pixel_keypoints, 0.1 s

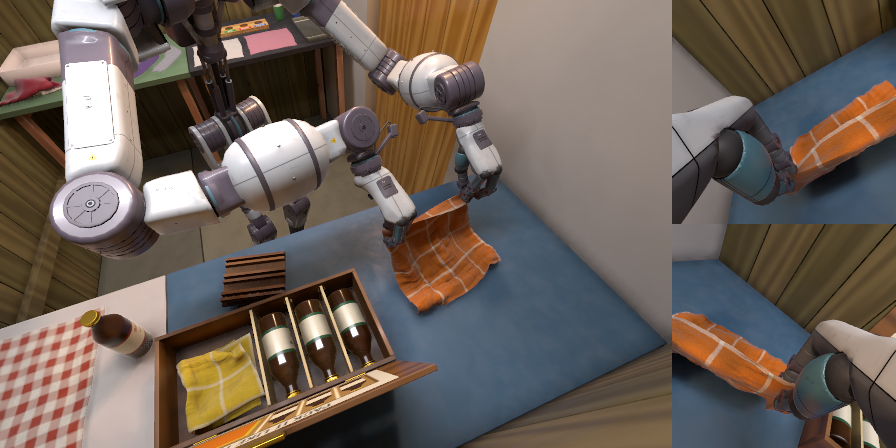R 131 23 713, 9 64 76, 51 63 -59, 0, tips 21 52 154, 30 66 156, 5 61 154. L 330 -77 767, 10 65 75, -50 -62 60, 0, tips 20 -46 154, 31 -60 154, 6 -62 153. Base. Camera 717, -6 -61 -79

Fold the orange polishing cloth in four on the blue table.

R548451539542498539549509535t504531487i499477490m502491495 L631389537617442535622448536t506468487i497519491m501508496 B500500500
